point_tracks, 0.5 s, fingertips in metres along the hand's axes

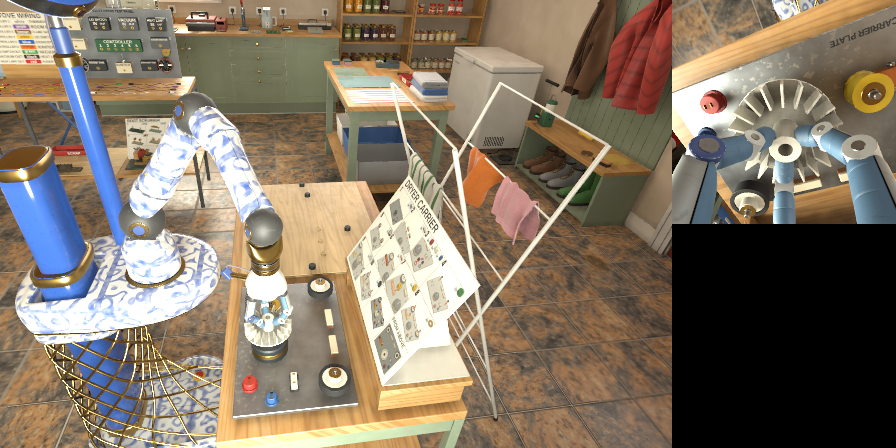R -158 218 952, -6 84 54, 66 -37 65, 20, tips 0 -17 145, 17 9 145, -16 10 145. Base. Camera 837, 4 -83 -56
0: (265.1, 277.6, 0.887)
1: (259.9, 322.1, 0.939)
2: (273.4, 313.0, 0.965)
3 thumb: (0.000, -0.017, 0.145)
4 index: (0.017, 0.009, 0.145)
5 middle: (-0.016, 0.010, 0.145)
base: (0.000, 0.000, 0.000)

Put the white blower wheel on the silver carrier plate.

0: (265.6, 284.9, 0.899)
1: (263.0, 326.9, 0.955)
2: (271.5, 321.0, 0.972)
3 thumb: (0.000, -0.001, 0.137)
4 index: (-0.004, -0.002, 0.133)
5 middle: (0.004, -0.001, 0.134)
